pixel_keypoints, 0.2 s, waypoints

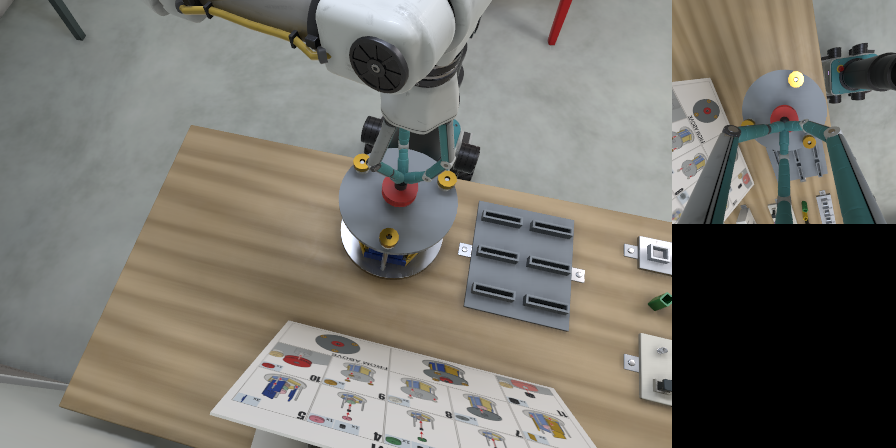R 92 -68 618, 3 42 91, 85 -48 19, 0, tips 0 -5 200, 4 3 200, -5 3 200. Camera 738, -3 -41 -91

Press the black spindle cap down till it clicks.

R577347509t500505498i493495497m506496497
